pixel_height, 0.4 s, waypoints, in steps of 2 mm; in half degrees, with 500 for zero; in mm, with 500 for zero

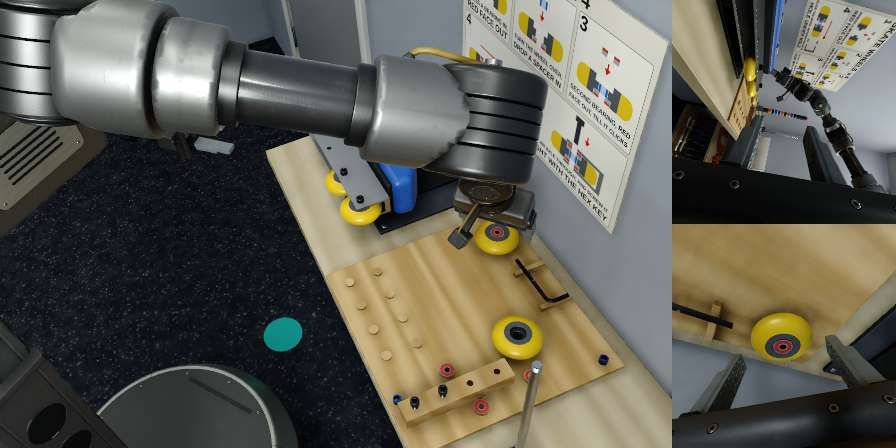R 161 815 692, 16 94 30, -88 0 48, 90. L -297 723 875, 92 0 -40, 0 -100 -1, 46. Camera 1605, -10 74 66, 99 13 0

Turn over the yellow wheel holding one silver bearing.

R496234384 L222135441499500500500
